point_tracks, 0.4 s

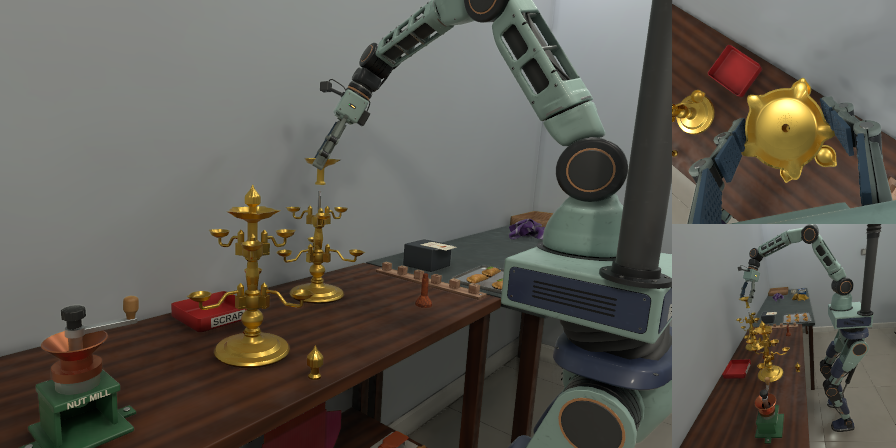R -42 -160 1207, -51 85 11, -7 -18 98, 87. Base. Camera 413, 3 -98 -18
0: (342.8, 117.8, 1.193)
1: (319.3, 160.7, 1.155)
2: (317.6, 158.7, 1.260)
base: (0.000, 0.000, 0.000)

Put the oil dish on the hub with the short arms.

0: (342.9, 125.0, 1.196)
1: (319.4, 167.9, 1.162)
2: (317.8, 165.5, 1.258)
